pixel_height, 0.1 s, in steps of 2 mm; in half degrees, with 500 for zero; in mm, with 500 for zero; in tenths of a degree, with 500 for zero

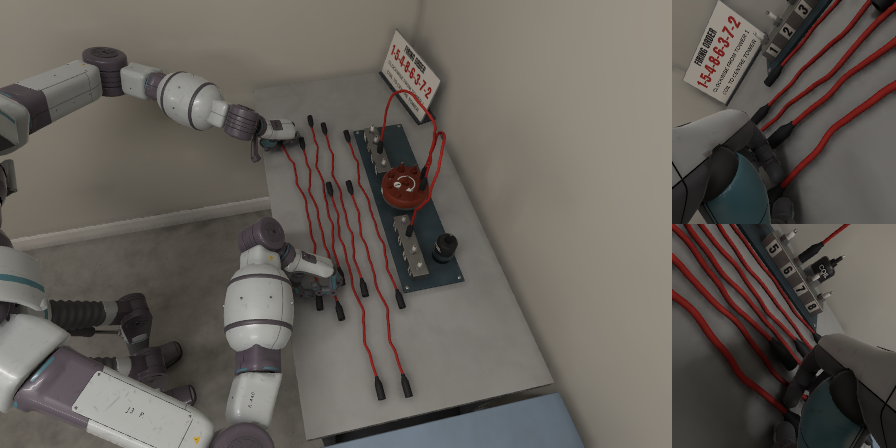R -48 1033 419, 5 92 -40, 99 -1 12, 8, tips 24 38 133, 27 78 135, 9 54 93. L -189 1033 958, -18 92 36, -89 0 -45, 8, tips 24 -38 133, 26 -78 134, 9 -54 93. Base. Camera 1835, 0 85 53, 100 0 0

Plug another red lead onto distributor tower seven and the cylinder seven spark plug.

R318296400500500501495t500505500i500496501m500500500 L279144401500500500495t500495500i500504501m500500500 B500500500
